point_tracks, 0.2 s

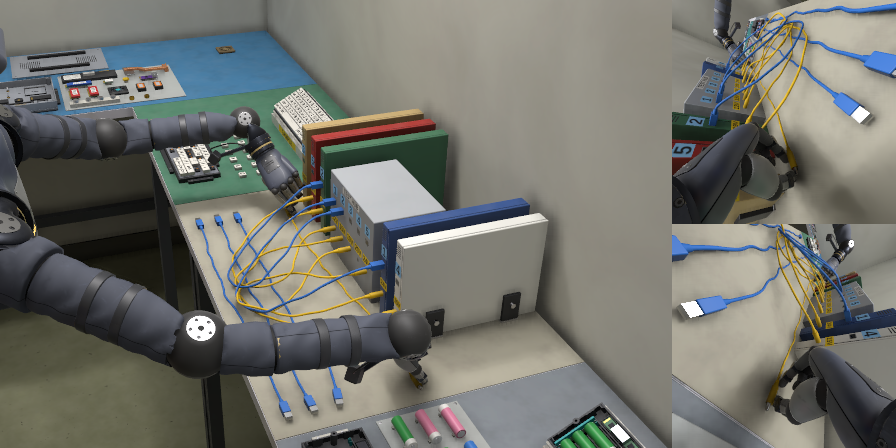R 141 257 1485, 43 68 59, -35 -47 81, 5, tips 14 32 124, 15 61 126, 6 43 74, -10 40 66, -21 39 59. L -105 -39 1990, 42 70 58, -34 -47 81, 5, tips 15 -32 124, 15 -62 125, 6 -43 74, -10 -40 66, -21 -39 59. Base. Camera 983, 1 -86 -50
0: (389.4, 329.2, 1.415)
1: (419.7, 376.0, 1.475)
2: (413.6, 367.2, 1.495)
3: (0.014, 0.032, 0.124)
4: (0.015, 0.061, 0.126)
5: (0.006, 0.043, 0.074)
6: (-0.010, 0.040, 0.066)
7: (-0.021, 0.039, 0.059)
10: (265.7, 168.1, 1.920)
11: (288.1, 203.6, 2.001)
12: (291.4, 208.5, 1.980)
13: (0.015, -0.032, 0.124)
14: (0.015, -0.062, 0.125)
15: (0.006, -0.043, 0.074)
16: (-0.010, -0.040, 0.066)
17: (-0.021, -0.039, 0.059)
base: (0.000, 0.000, 0.000)

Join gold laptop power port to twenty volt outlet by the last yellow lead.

0: (381.9, 331.3, 1.409)
1: (409.5, 380.2, 1.469)
2: (403.4, 371.3, 1.490)
3: (0.015, 0.032, 0.124)
5: (0.006, 0.044, 0.074)
7: (-0.021, 0.040, 0.059)
10: (260.4, 168.6, 1.917)
11: (281.2, 205.3, 1.997)
12: (284.3, 210.2, 1.976)
13: (0.016, -0.033, 0.124)
14: (0.015, -0.061, 0.125)
15: (0.006, -0.044, 0.073)
16: (-0.010, -0.040, 0.067)
